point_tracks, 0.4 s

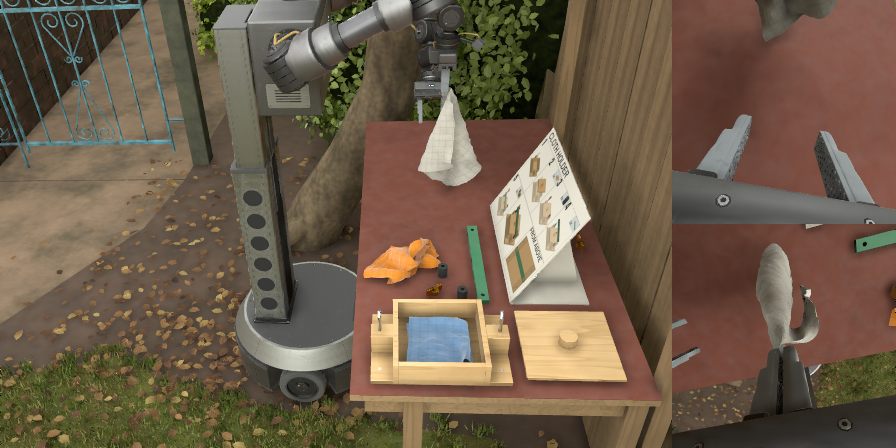R 304 -382 1864, 5 80 60, -7 60 -79, 2. L 312 -341 2180, 0 100 -4, -100 0 9, 60. Base. Camera 1968, -5 -80 -59
0: (445.9, 45.0, 1.792)
1: (443.5, 84.4, 1.873)
2: (444.0, 87.9, 1.855)
10: (430.3, 82.1, 2.185)
11: (418.2, 118.7, 2.183)
12: (442.9, 118.3, 2.176)
base: (0.000, 0.000, 0.000)

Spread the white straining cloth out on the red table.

0: (446.0, 45.1, 1.792)
1: (443.6, 84.6, 1.872)
2: (444.0, 87.8, 1.856)
10: (430.2, 82.2, 2.188)
11: (418.2, 118.7, 2.186)
12: (442.8, 118.3, 2.179)
